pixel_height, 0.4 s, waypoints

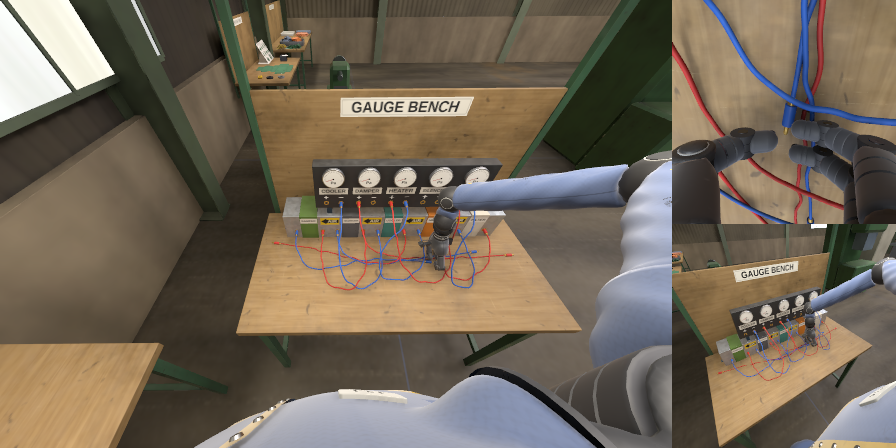R 448 874 570, 16 99 -4, 2 4 100, 13, tips 0 -18 158, 15 17 160, -15 17 160. Base. Camera 891, 0 74 68, 100 0 0

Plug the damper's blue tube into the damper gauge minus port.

R435265020500500500509t500495500i500505500m500505500 B500500500
